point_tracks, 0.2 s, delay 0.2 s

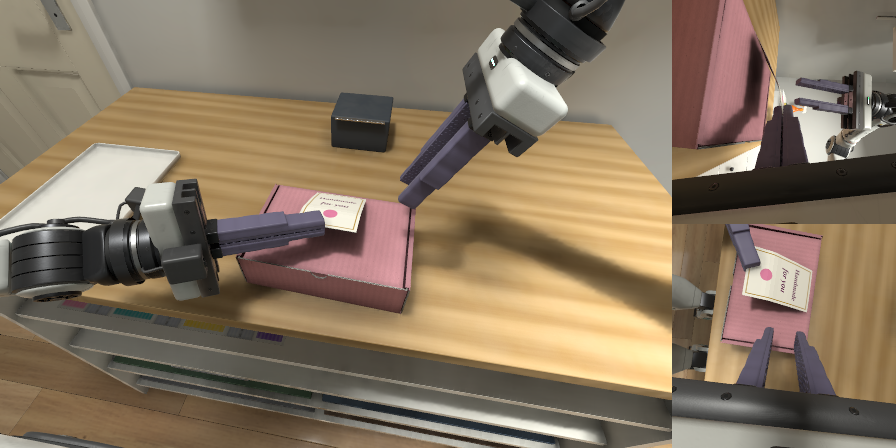R 95 -47 379, -41 55 73, 20 -73 66, 29. L -28 0 370, 95 -15 27, 4 -81 -59, 0. Base. Head 10 48. Camera 385, 0 -67 -74
0: (486.4, 105.5, 0.291)
1: (410.7, 198.7, 0.363)
2: (412.1, 173.3, 0.395)
10: (206.5, 239.0, 0.337)
11: (312.0, 216.2, 0.364)
12: (312.0, 229.6, 0.375)
base: (0.000, 0.000, 0.000)
head: (0.174, 0.836)

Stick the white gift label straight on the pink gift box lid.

10: (209.4, 260.7, 0.349)
11: (311.6, 237.6, 0.375)
12: (311.6, 249.9, 0.387)
head: (0.172, 0.833)
